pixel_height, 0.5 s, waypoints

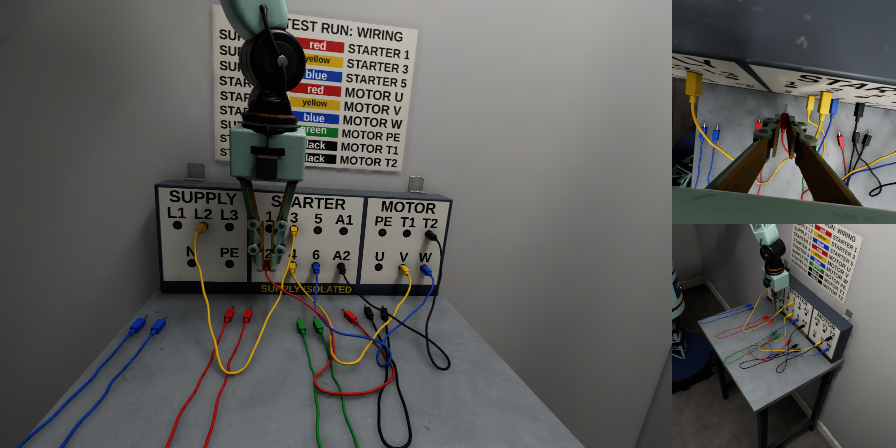R -116 228 604, -3 99 13, 99 1 13, 12. Base. Camera 337, 2 24 97, 100 -7 0

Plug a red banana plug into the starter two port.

R266265088501500499488 B500500500
